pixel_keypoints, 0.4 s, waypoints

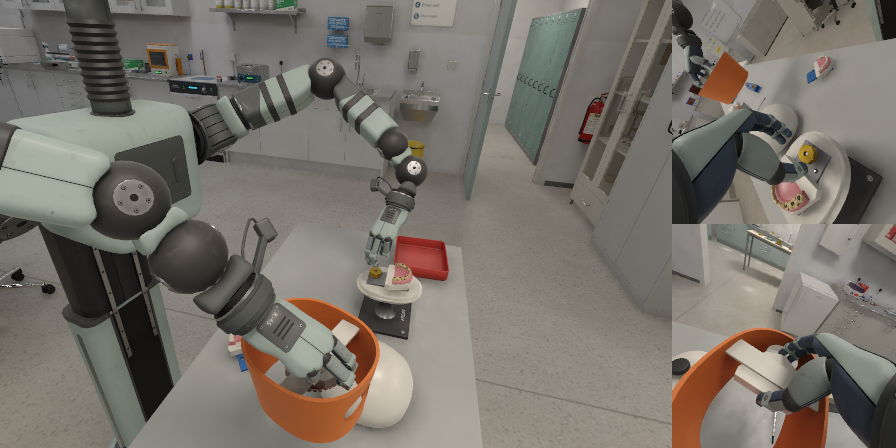R -17 163 428, 21 64 74, 82 30 -49, 54, tips 13 6 105, 20 74 105, 5 72 105, -8 36 47. L 94 72 799, -6 88 47, 52 -38 76, 38, tips 13 -14 104, 20 -64 105, 5 -64 105, -8 -34 56. Base. Camera 1448, 4 -88 -47

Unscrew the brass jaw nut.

R455632499466682491505718508t503527496i498485499m500487498r500500500 L544481502545545496534560505t500500500i500500500m500500500r500500501 B500500500
